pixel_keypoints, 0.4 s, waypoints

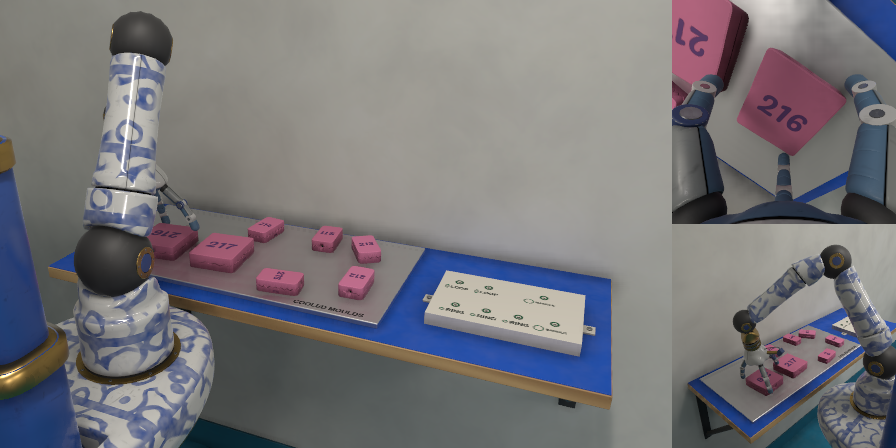R -374 11 1331, 24 92 31, -92 12 37, 142, tips 0 -79 147, 69 40 147, -69 40 147. Base. Camera 584, 0 -92 -40

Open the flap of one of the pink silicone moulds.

R309429500354501504303512496t500515500i491495500m511494499 B500501500
